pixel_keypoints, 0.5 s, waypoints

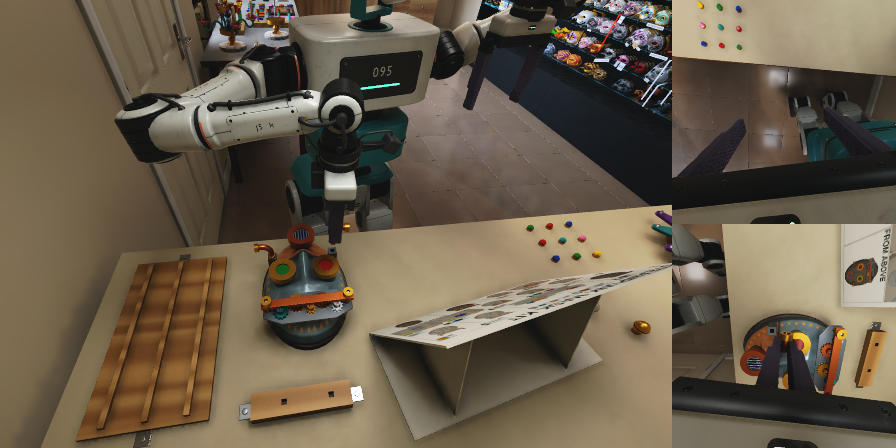R -2 19 625, -4 71 70, 5 70 -71, 11. L 366 -290 735, -4 71 70, -93 24 -29, 128. Base. Camera 610, 4 -71 -70

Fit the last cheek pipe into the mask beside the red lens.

R500455581497513567498526576 L677228500 B500500500
